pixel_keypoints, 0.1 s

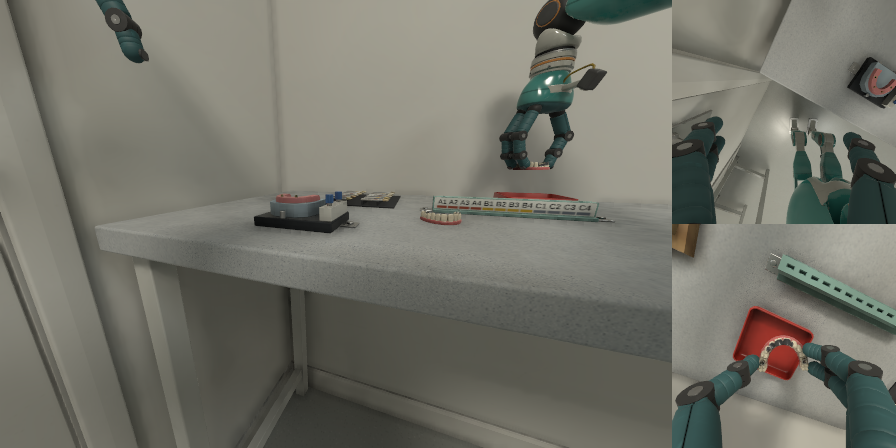R 384 -124 436, 0 97 23, -99 3 -12, 49, tips 0 -35 145, 12 28 147, -12 33 147. L -267 -168 204, 0 97 24, 99 -2 10, 126, tips 0 75 145, 12 -74 147, -12 -74 147. Base. Camera 79, 0 -97 -24

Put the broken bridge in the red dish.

R709311525708409521685410526t500507499i500494499m500494500 L160074499 B500500500
